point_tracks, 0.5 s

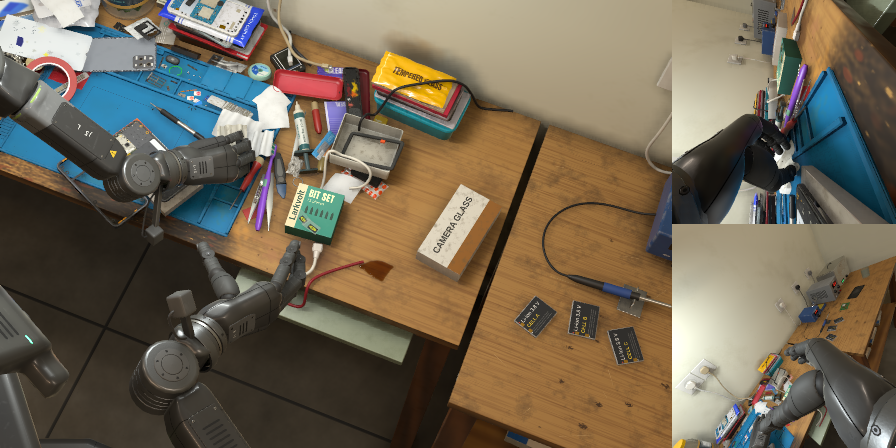R -111 34 1446, -8 -70 71, 99 2 13, 96, tips 15 -12 123, 21 106 124, 4 106 125, -13 107 122, -28 104 102. L -183 -112 1913, 16 -28 95, -99 -1 17, 23, tips 14 -28 124, 21 -66 125, 4 -66 125, -12 -67 122, -28 -69 109. Camera 1685, 5 -45 -89
0: (251.4, 320.3, 1.361)
1: (203.5, 249.0, 1.438)
2: (293.4, 250.3, 1.454)
3: (0.015, -0.012, 0.123)
4: (0.021, 0.106, 0.124)
5: (0.004, 0.106, 0.125)
6: (-0.013, 0.107, 0.122)
7: (-0.028, 0.104, 0.102)
10: (209.1, 174.5, 1.799)
11: (215.5, 157.5, 1.916)
12: (240.2, 157.4, 1.909)
13: (0.014, -0.028, 0.124)
14: (0.021, -0.066, 0.125)
15: (0.004, -0.066, 0.125)
16: (-0.012, -0.067, 0.122)
17: (-0.028, -0.069, 0.109)

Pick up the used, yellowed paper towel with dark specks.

0: (251.7, 319.9, 1.361)
1: (203.7, 248.6, 1.439)
2: (293.6, 249.9, 1.454)
10: (208.9, 175.8, 1.803)
11: (222.2, 158.3, 1.918)
12: (233.5, 158.2, 1.914)
13: (0.020, -0.069, 0.106)
14: (0.020, -0.043, 0.118)
15: (0.004, -0.054, 0.121)
16: (-0.012, -0.060, 0.122)
17: (-0.028, -0.061, 0.109)
